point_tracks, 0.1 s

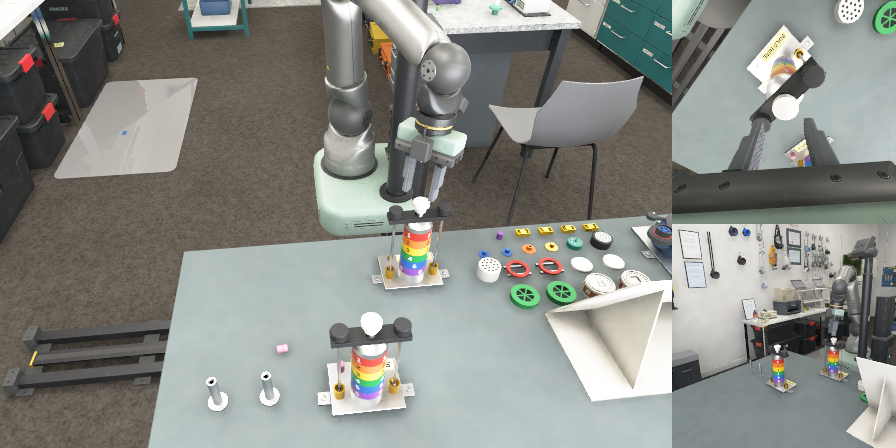R 156 -65 883, -8 81 58, 82 38 -42, 42. Camera 789, 0 -75 -66
0: (431.9, 128.0, 0.814)
1: (404.4, 182.4, 0.896)
2: (434.7, 194.0, 0.870)

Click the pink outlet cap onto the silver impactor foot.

0: (427.1, 129.3, 0.808)
1: (400.7, 185.1, 0.886)
2: (426.6, 196.0, 0.862)
